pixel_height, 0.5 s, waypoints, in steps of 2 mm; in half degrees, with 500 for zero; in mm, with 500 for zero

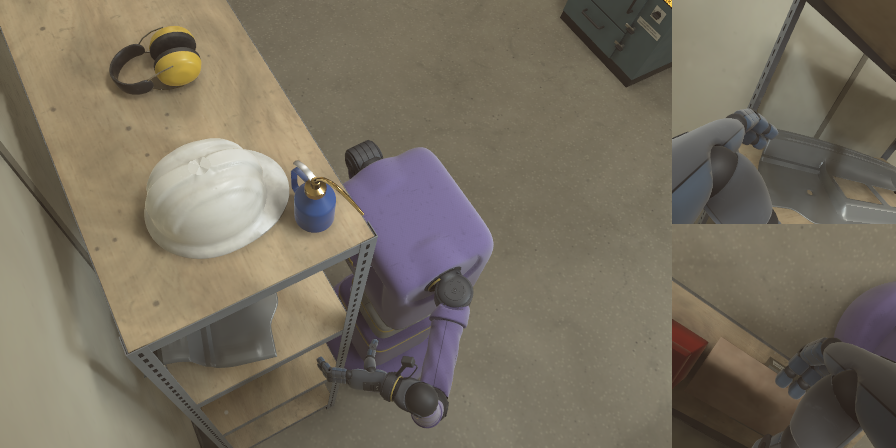R -119 2162 1170, -81 44 -39, 44 89 9, 49, tips 17 8 106, 26 73 106, 7 73 106. L 94 1340 365, -37 38 85, 92 4 38, 83, tips 17 27 94, 26 -108 96, 7 -108 96. Camera 2762, 5 89 46, 100 -5 0

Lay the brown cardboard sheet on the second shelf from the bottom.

R281225236501500499501t500500500i500500499m500500499 L341365646501500500500t500500500i500500500m500500500
